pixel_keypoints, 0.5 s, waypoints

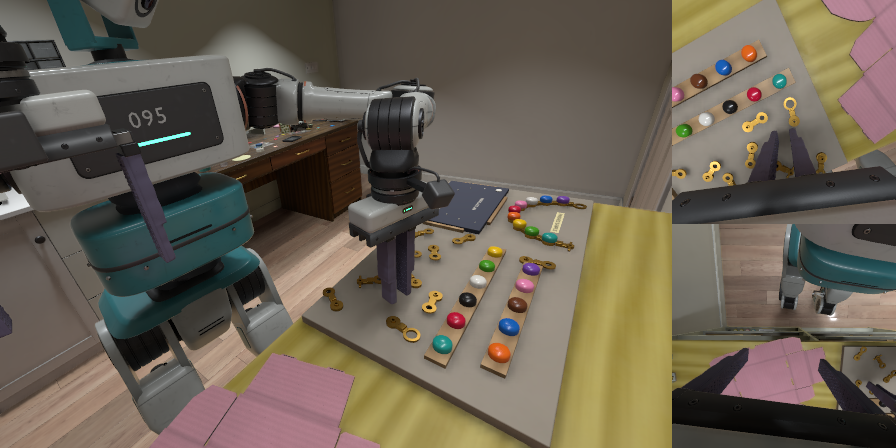R -241 55 311, 10 88 47, 72 -39 58, 128. L 97 105 506, 10 88 47, -83 34 -45, 21. Base. Camera 1221, -10 -88 -47

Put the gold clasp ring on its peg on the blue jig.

R188406501 L560518429552631433569610441 B500500500
